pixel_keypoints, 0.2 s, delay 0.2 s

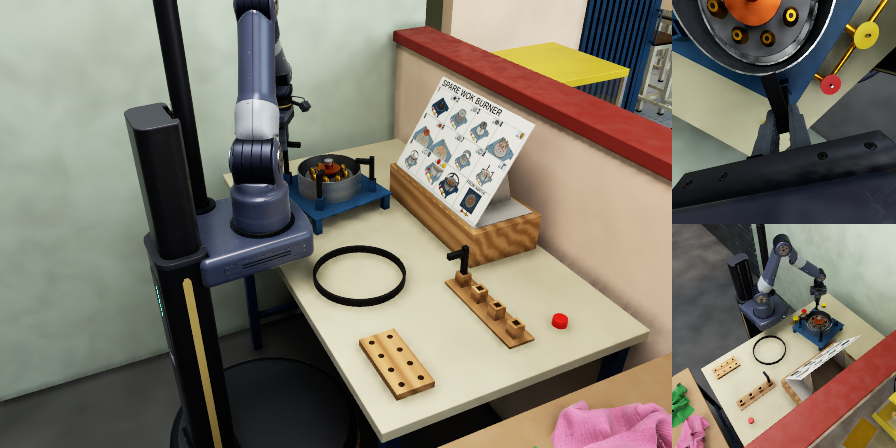R -158 -243 1856, 4 85 52, -18 52 -83, 14. Base. Camera 965, -2 -85 -53

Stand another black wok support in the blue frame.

R446329502449382499448386505 B500500500
